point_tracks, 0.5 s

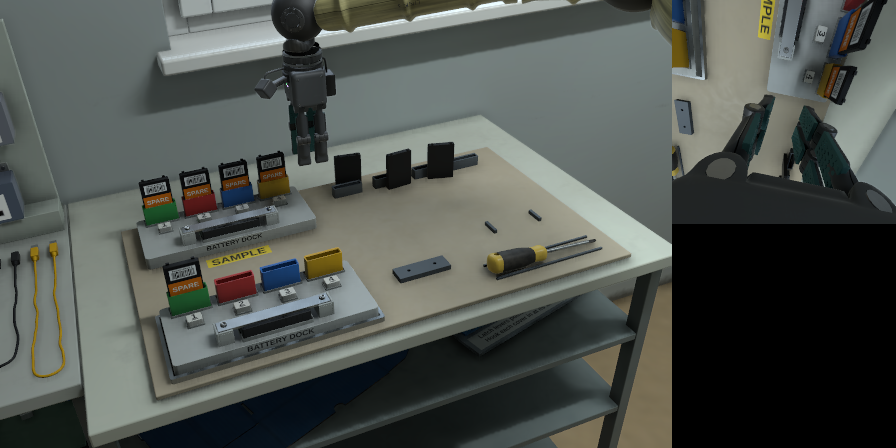R -46 -131 1169, 5 84 53, -27 -50 82, 35. Base. Camera 667, -5 -84 -54
0: (303.3, 80.3, 1.105)
1: (312.2, 153.7, 1.146)
2: (304.6, 140.4, 1.192)
base: (0.000, 0.000, 0.000)

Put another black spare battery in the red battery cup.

0: (340.7, 71.4, 1.196)
1: (346.9, 139.7, 1.238)
2: (339.7, 127.5, 1.284)
